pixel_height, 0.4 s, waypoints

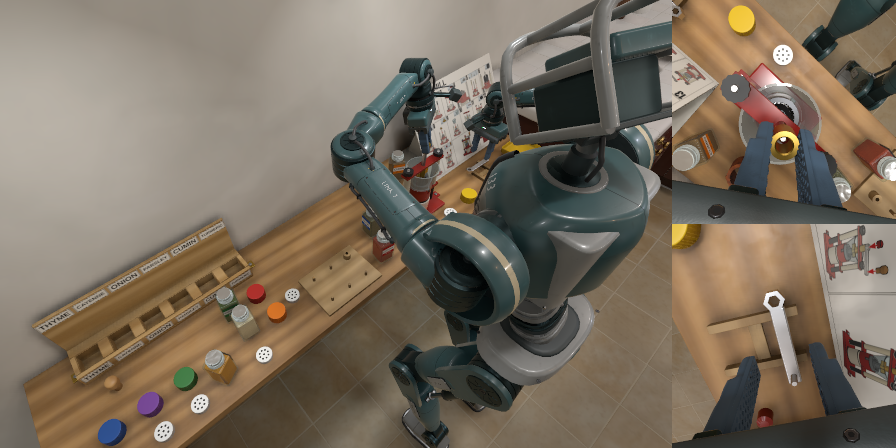R 451 826 1011, 0 100 0, -61 1 79, 43. L 218 652 832, 24 97 -9, -35 0 -94, 20. Base. Camera 905, -3 76 65, 100 4 0

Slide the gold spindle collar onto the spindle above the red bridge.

R480151080 L424153225500500500494 B500500500
